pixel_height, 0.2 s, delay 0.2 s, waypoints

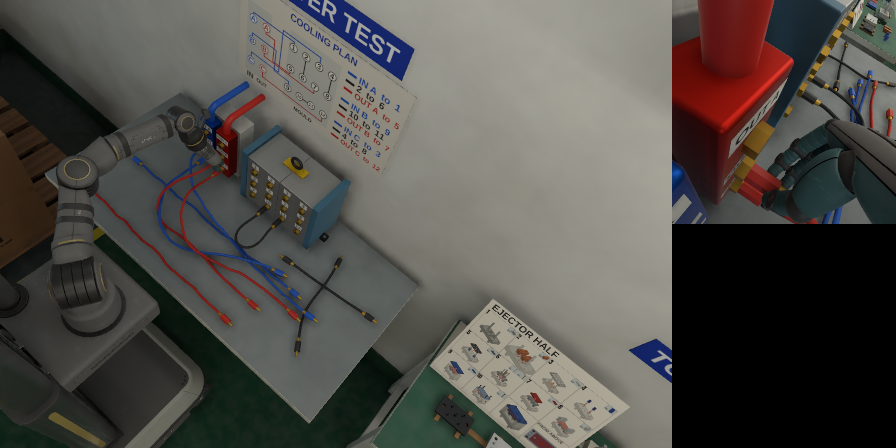R -140 1270 956, 0 92 38, 74 26 -62, 10, tips 10 25 105, 19 49 106, 2 47 106. Base. Camera 1392, 17 84 51, 98 -19 0

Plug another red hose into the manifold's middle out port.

R213162121501500499490t504517494i499490495m501495497 B500500500
